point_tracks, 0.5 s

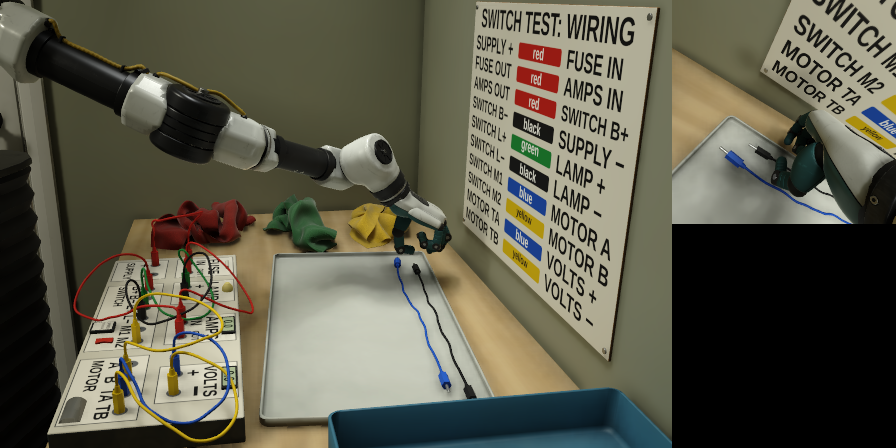R 155 59 1289, -1 92 39, 99 -3 10, 10, tips 18 29 107, 18 65 108, 6 44 74, -10 41 66, -22 39 60. Base. Camera 503, 0 -95 -31
0: (423.2, 193.9, 1.242)
1: (411.3, 255.3, 1.287)
2: (427.6, 254.6, 1.290)
3: (0.018, 0.029, 0.107)
4: (0.018, 0.065, 0.108)
5: (0.006, 0.044, 0.074)
6: (-0.010, 0.041, 0.066)
7: (-0.022, 0.039, 0.060)
base: (0.000, 0.000, 0.000)

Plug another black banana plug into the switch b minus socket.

0: (419.1, 208.2, 1.270)
1: (407.3, 267.5, 1.316)
2: (423.3, 267.2, 1.319)
4: (0.017, 0.065, 0.108)
6: (-0.010, 0.041, 0.065)
7: (-0.021, 0.039, 0.060)
